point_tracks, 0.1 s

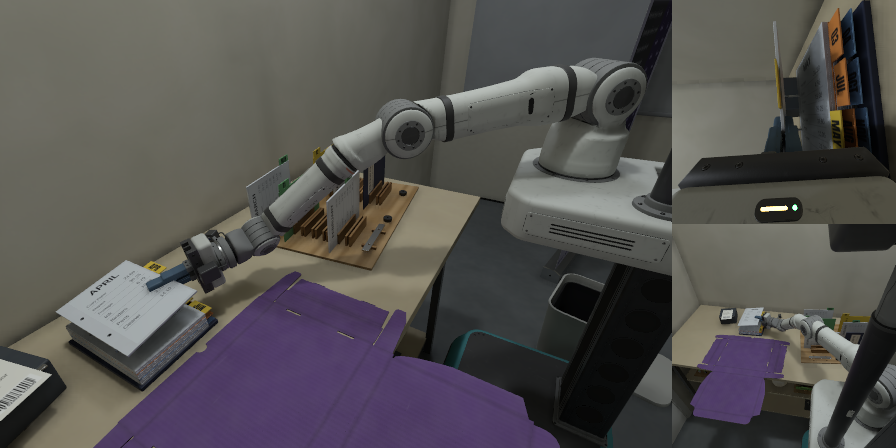R -344 120 676, -80 42 -43, 9 79 61, 3. Base. Camera 535, -3 -86 -51
0: (214.1, 257.1, 0.727)
1: (152.0, 281.9, 0.669)
2: (156.9, 290.3, 0.683)
base: (0.000, 0.000, 0.000)

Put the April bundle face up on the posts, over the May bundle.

0: (214.7, 259.7, 0.731)
1: (153.2, 285.0, 0.673)
2: (157.4, 292.3, 0.685)
